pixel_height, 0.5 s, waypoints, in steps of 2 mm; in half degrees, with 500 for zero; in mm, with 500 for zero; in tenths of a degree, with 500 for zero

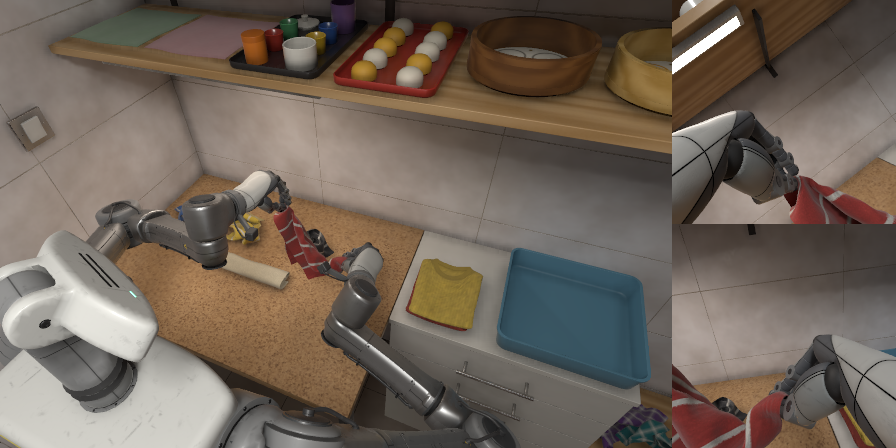R -11 777 677, -40 69 60, 70 -20 69, 0, tips 17 40 135, 26 50 134, 4 48 134, -11 47 60. L -162 639 747, 29 83 47, -43 55 -71, 0, tips 17 -40 135, 26 -54 135, 7 -54 136, -11 -46 60. Base. Camera 1806, -4 69 72, 100 5 0

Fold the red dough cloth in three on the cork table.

R351247539487486470500t503520493i497494497m501494497r500499500 L276211564496510502500t502479492i498506498m498512494r500501501 B500500500
